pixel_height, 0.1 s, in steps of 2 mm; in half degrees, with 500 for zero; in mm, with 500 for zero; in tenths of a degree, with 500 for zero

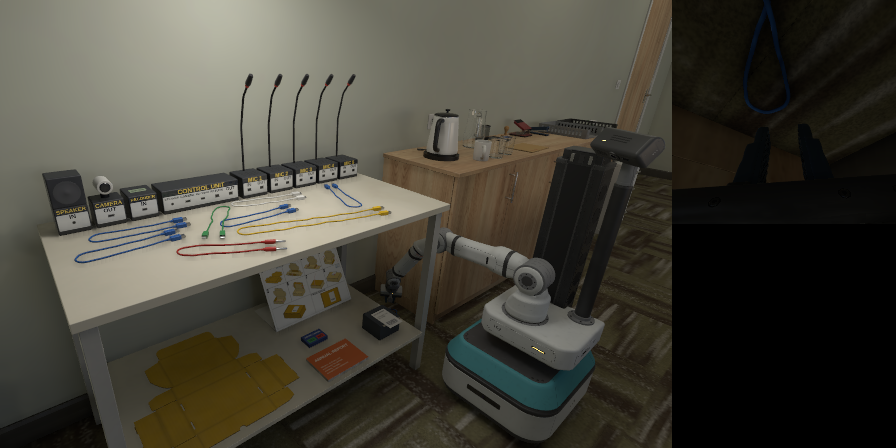R 331 1210 1843, 4 90 43, -99 0 10, 26. Base. Camera 1301, 1 38 92, 100 -3 0

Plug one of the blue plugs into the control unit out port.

R388300041501502500500 B500500500
